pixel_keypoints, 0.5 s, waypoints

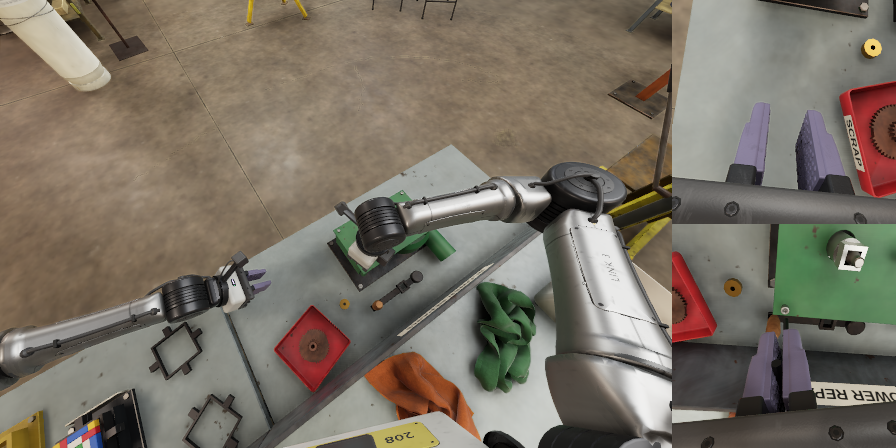R 74 76 538, 0 43 90, 66 -68 32, 4. L -196 148 590, 61 -2 79, 50 78 -37, 24. Base. Camera 754, 0 -43 -90

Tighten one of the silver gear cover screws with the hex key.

R535527541527556534529547532 L378599499 B500500500
